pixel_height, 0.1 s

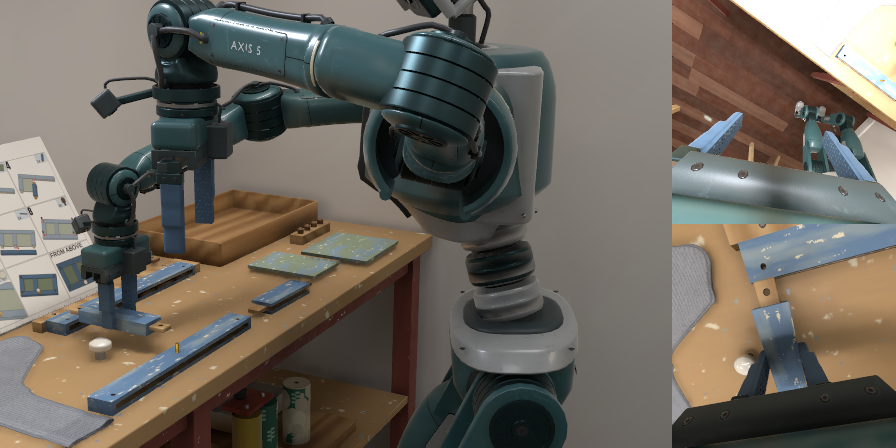R -330 538 1443, 0 100 0, 45 0 89, 39. L -153 279 1025, 0 100 0, 12 0 99, 110. Base. Camera 583, 0 26 97, 100 -1 0

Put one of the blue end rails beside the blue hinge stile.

R119328022500500500490 L190225303 B500500500
